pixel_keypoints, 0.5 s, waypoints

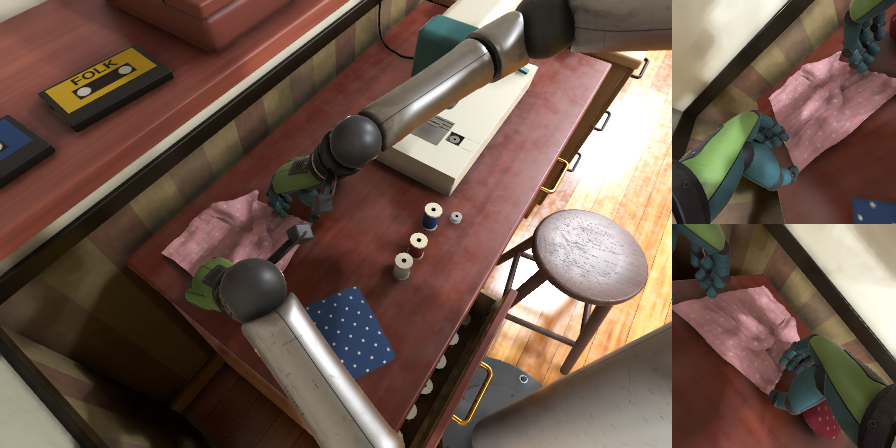R -72 -19 742, 2 56 83, -96 -23 18, 41, tips 15 19 124, 21 75 126, 4 75 125, -12 76 122, -28 78 109. L -163 122 653, 2 56 83, 80 49 -35, 42, tips 15 -19 124, 21 -75 125, 4 -75 126, -12 -76 122, -27 -78 109. Camera 648, -2 -55 -83

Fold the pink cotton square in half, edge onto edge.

R455432527478500524444487524t500499500i500500500m500500500r500500500l500500500 L385568528415631525391603522t500500500i500499500m500500500r500500500l500500500
